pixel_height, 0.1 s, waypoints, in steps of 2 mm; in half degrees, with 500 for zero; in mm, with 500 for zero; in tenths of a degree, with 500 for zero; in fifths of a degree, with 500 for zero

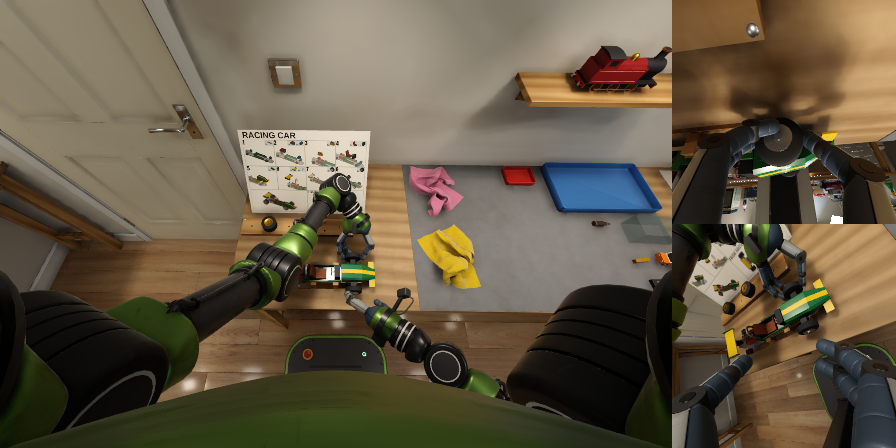R 67 693 146, -34 76 55, 81 53 -23, 69, tips 0 -44 145, 12 43 146, -12 42 146. L 60 844 331, -3 81 -59, 98 -11 -19, 33, tips 0 26 144, 12 -13 143, -12 -35 147. Base. Head 0 62. Camera 1684, 0 88 47, 100 0 0

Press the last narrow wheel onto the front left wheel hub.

R362300495500500500500t500500500i500500500m500500500 L353253420500501499488t500488497i500491503m500519496 B501500500 E498499
